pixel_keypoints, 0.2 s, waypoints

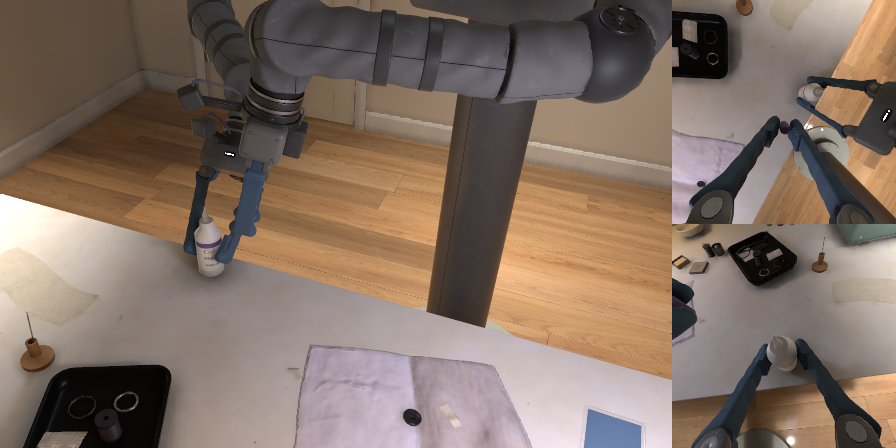R -186 36 890, -27 96 -11, -93 -23 28, 35. L -117 -8 788, -27 76 58, 6 -59 80, 15. Camera 607, 1 -80 -59

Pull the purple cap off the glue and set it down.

R397425505388546506360534504 L444448532426547522423562537
